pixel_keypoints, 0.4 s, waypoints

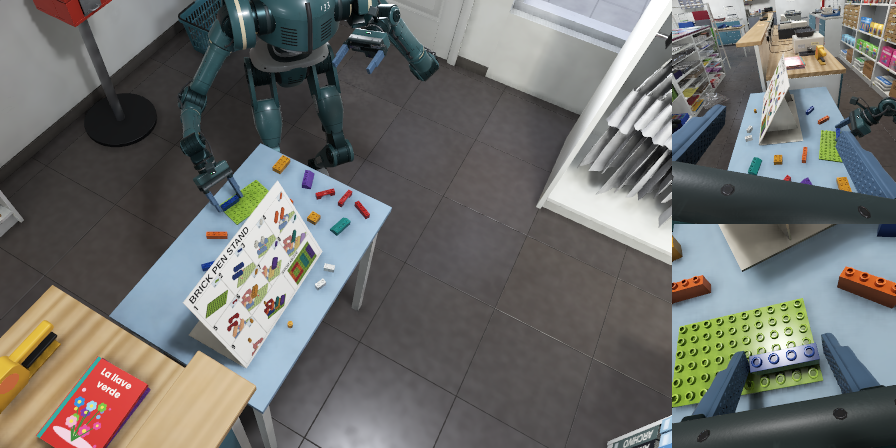R -341 -73 1714, 47 82 33, -71 57 -41, 73. L 48 -455 1537, -51 80 -31, -80 -31 51, 110. Base. Camera 1447, 5 -54 -84

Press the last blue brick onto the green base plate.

R370411490402447490380472490 L536219500 B500500500
